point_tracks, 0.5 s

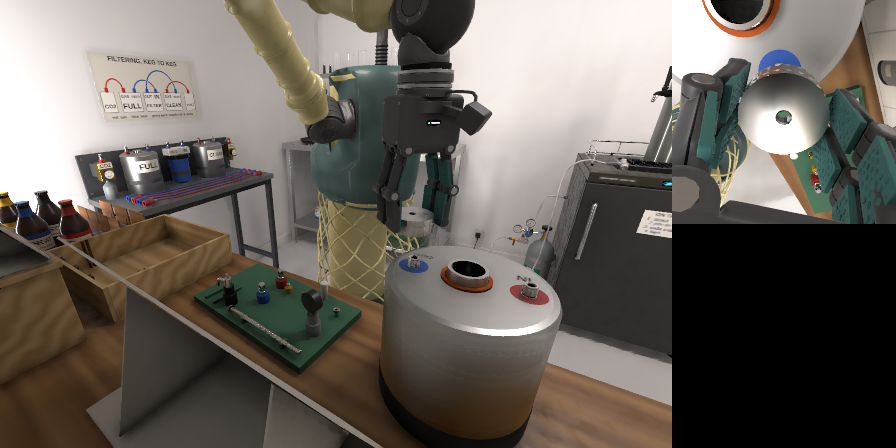R 104 -16 415, 1 93 38, -96 11 -26, 57. Camera 1219, -1 -93 -38
0: (420.0, 118.2, 0.370)
1: (436.1, 208.2, 0.425)
2: (385.4, 214.0, 0.405)

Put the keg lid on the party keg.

0: (487.3, 142.9, 0.343)
1: (486.1, 233.2, 0.405)
2: (453.7, 246.3, 0.370)
